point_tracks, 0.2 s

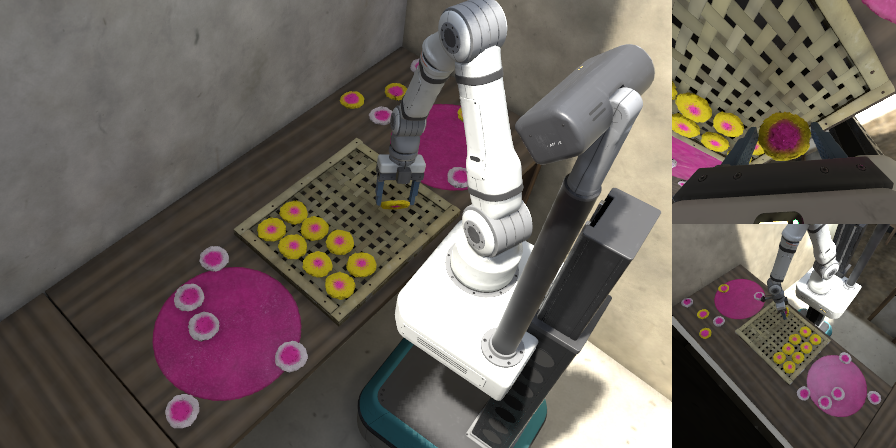R 150 -62 1602, -8 79 60, 99 -2 15, 75. Base. Camera 1360, 1 -60 -80
0: (401.0, 158.0, 1.529)
1: (375.9, 198.7, 1.595)
2: (412.5, 198.3, 1.609)
base: (0.000, 0.000, 0.000)

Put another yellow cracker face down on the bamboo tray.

0: (396.6, 164.6, 1.533)
1: (373.5, 208.9, 1.582)
2: (409.7, 208.9, 1.595)
